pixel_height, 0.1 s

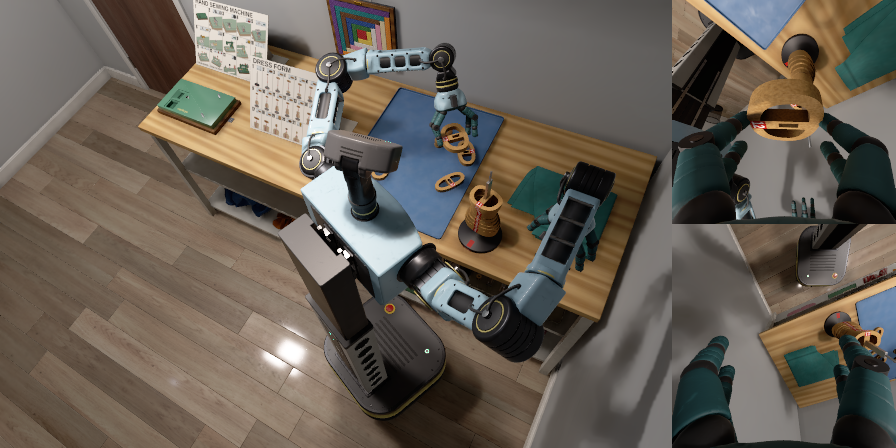R 337 1013 513, 0 100 0, -59 0 80, 112, tips 19 -66 131, 19 66 131, -19 66 131, -19 -66 131. L 164 1116 926, 12 82 -56, 98 1 21, 66, tips 17 42 131, 19 -41 131, -19 -50 131, -19 50 131. Base. Camera 1504, -14 85 51, 99 16 0

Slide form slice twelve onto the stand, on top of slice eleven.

R560240491500500500500i500500500m500500500 L471141417499464500485t500488499i500520498m500501500 B500500500
